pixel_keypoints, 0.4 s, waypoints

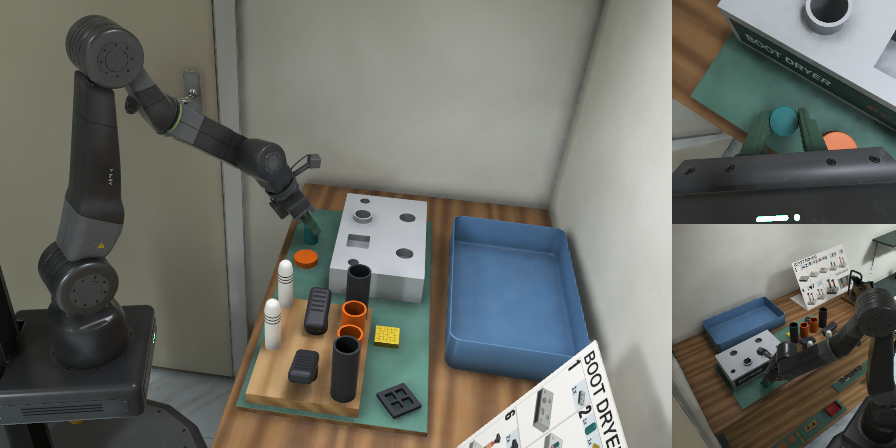R -56 2 1472, 42 59 69, 47 51 -72, 32. Base. Camera 1673, 5 -83 -55

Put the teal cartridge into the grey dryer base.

R459415478480460477488475481 B500500500
